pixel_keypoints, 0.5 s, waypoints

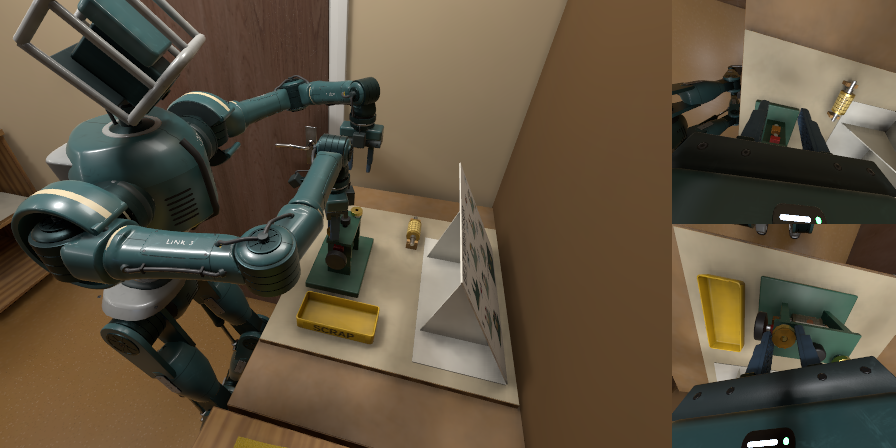R -6 13 846, -1 78 62, -15 -62 77, 31. L 67 -164 1000, -2 78 63, 97 17 -18, 42. Base. Camera 715, 2 -78 -63

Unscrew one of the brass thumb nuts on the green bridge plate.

R497444499505511515488503485
